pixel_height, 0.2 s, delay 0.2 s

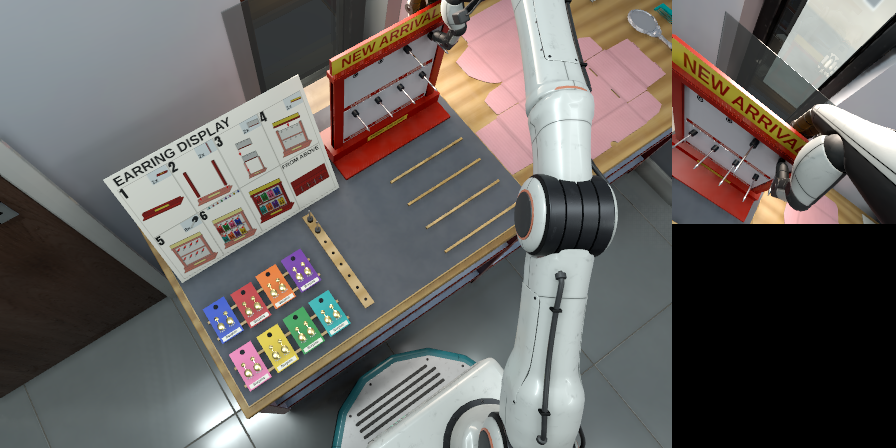R 196 820 739, -1 100 0, -61 0 79, 22, tips 24 45 155, 31 88 175, 5 89 173, -19 89 168, -40 133 153. Base. Camera 1096, 0 93 36, 100 0 0

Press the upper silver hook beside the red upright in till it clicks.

R429033274500500500478t500501499i498472487m502471483r503474486l501500500 B500500500
